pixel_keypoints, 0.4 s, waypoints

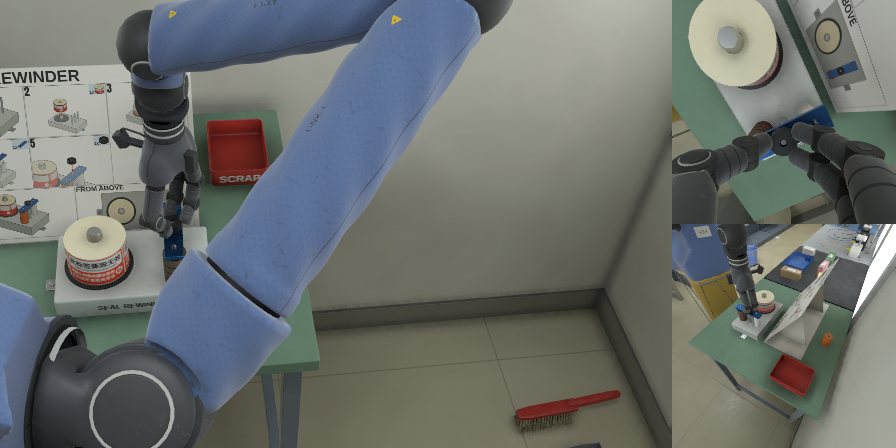R -262 -11 1466, -6 70 71, 37 -65 67, 19, tips 0 -24 176, 15 18 178, -15 16 177. Camera 1203, 7 -70 -71

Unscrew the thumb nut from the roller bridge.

R331401497324496497348474498t500495500i500507500m500506500
